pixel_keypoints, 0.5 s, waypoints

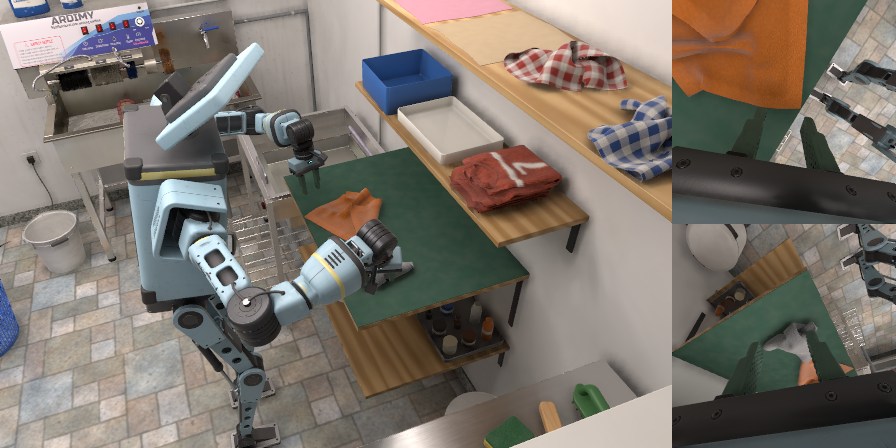R 108 132 1389, 9 47 88, -100 7 7, 51. L -84 -123 1872, 14 83 54, -82 41 -41, 41. Base. Camera 2092, -5 -77 -64

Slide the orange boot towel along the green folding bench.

R540547500 L467431503467478512478467511 B500500500
